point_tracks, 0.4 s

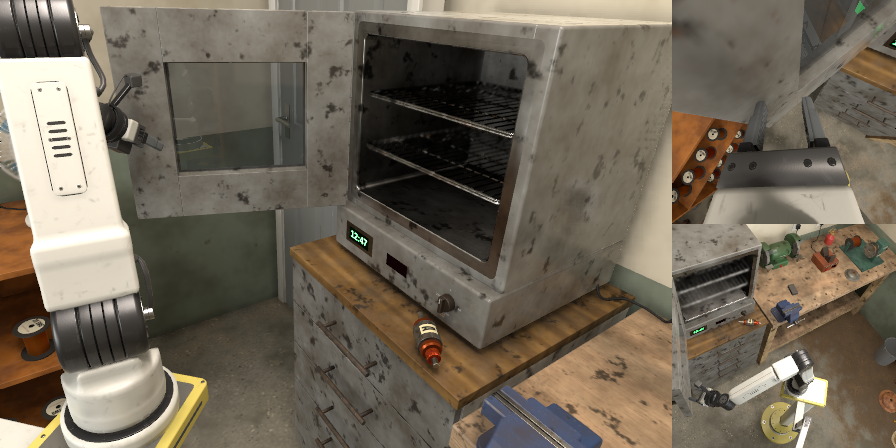R -393 -168 961, 29 19 94, 93 18 -33, 40. Camera 610, 3 -89 -45
0: (102.9, 120.0, 0.849)
1: (135.7, 140.9, 0.971)
2: (158.3, 144.6, 0.952)

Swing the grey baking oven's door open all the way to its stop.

0: (113.1, 126.4, 0.833)
1: (142.0, 149.0, 0.955)
2: (166.9, 151.2, 0.938)
